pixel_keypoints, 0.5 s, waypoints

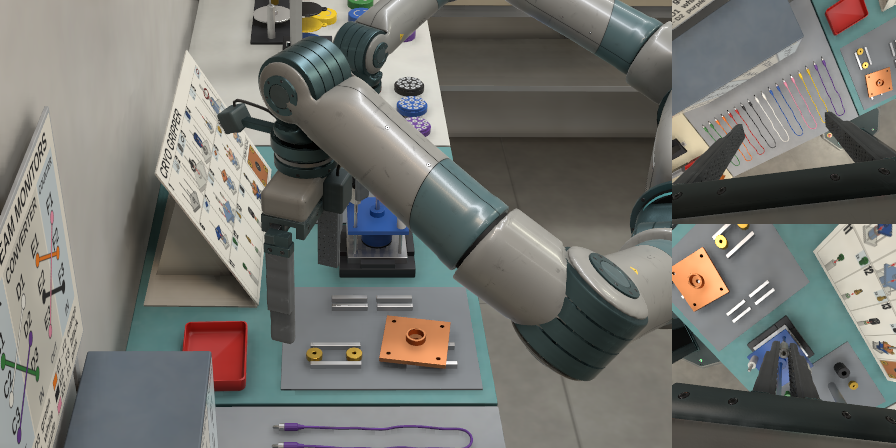R 34 -58 1866, -1 82 58, -72 -41 56, 14. L -32 74 1222, -1 82 58, 34 -54 77, 128. Base. Camera 1979, 1 -82 -58

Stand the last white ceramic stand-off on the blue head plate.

R521365505525462506514453503 L469462501493542500445660500 B500500500
